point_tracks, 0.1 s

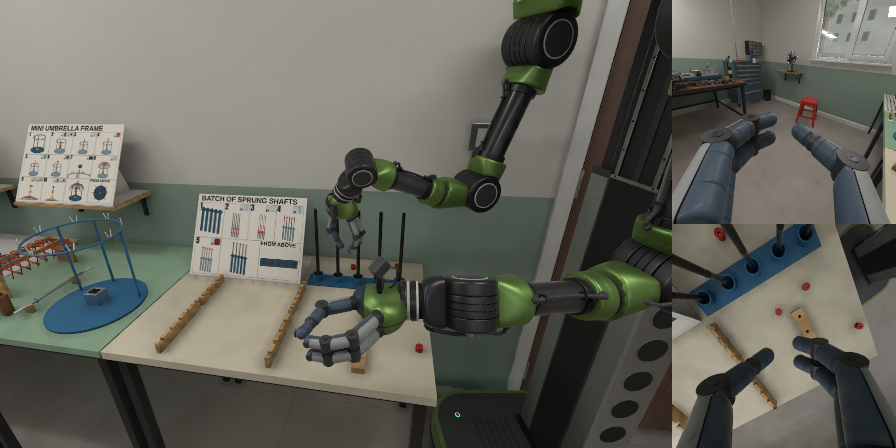R 30 58 921, 13 90 41, 82 13 -56, 20, tips 0 -20 146, 12 18 147, -12 17 146. L -33 155 446, -87 28 -40, -48 -31 82, 16, tips 0 17 146, 12 -16 147, -12 -16 146. Base. Camera 1364, -2 -92 -40
0: (340.4, 204.1, 0.872)
1: (339.7, 242.6, 0.932)
2: (351.7, 245.1, 0.909)
3: (0.000, -0.020, 0.146)
4: (0.012, 0.018, 0.147)
5: (-0.012, 0.017, 0.146)
10: (382.2, 303.7, 0.495)
11: (305.0, 329.6, 0.461)
12: (316.2, 345.6, 0.432)
13: (0.000, 0.017, 0.146)
14: (0.012, -0.016, 0.147)
15: (-0.012, -0.016, 0.146)
base: (0.000, 0.000, 0.000)

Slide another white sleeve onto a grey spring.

0: (347.9, 228.9, 0.851)
1: (344.9, 266.8, 0.911)
2: (357.3, 270.3, 0.889)
5: (-0.012, 0.018, 0.147)
10: (382.1, 303.7, 0.495)
11: (304.8, 329.6, 0.461)
12: (316.1, 345.7, 0.431)
15: (-0.012, -0.015, 0.146)
